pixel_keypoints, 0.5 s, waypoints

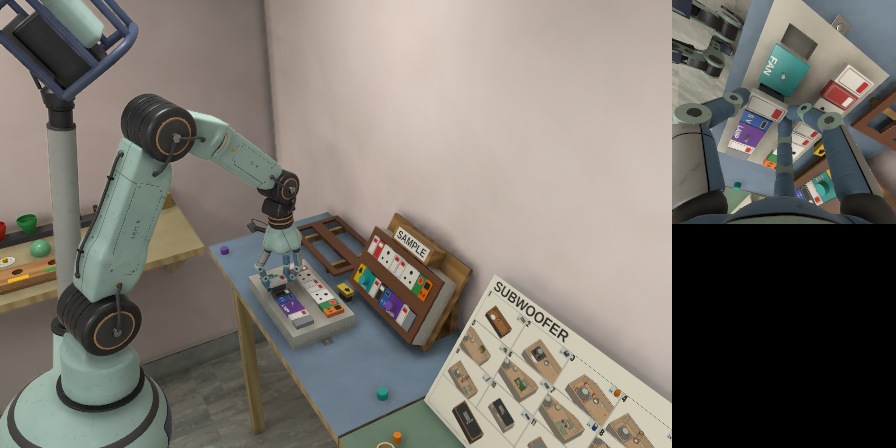R -125 127 1461, 2 86 51, 87 -27 41, 30, tips 0 -50 147, 8 6 146, -8 6 147. Base. Camera 1735, -2 -86 -51

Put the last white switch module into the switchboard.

R445518502443582505456576501t500515498i494491495m506491495 B500500500
